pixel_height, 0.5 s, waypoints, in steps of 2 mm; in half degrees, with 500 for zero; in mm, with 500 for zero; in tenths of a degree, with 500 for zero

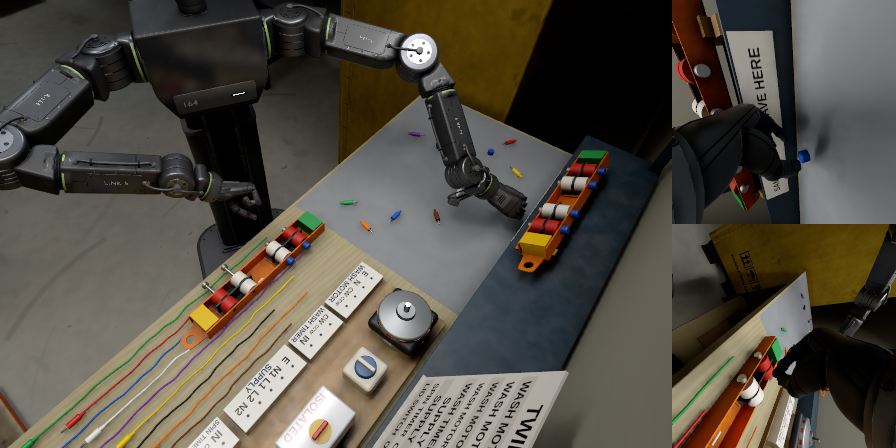R -183 777 620, 44 82 -36, 64 0 77, 0, tips 9 37 100, 17 37 103, 5 37 55, -8 35 49, -18 34 45. L 466 854 711, 62 64 45, -58 -1 81, 18, tips 13 -18 104, 13 -61 105, 5 -36 62, -8 -34 55, -18 -32 50. Base. Camera 1748, 1 79 61, 100 -1 0

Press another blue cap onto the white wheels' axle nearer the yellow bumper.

R253215485500500500501t502496501i499503501m500500501r500500500l501500500 L515208441499500499501t500500500i500500500m500500500r500500500l500500500 B500500500
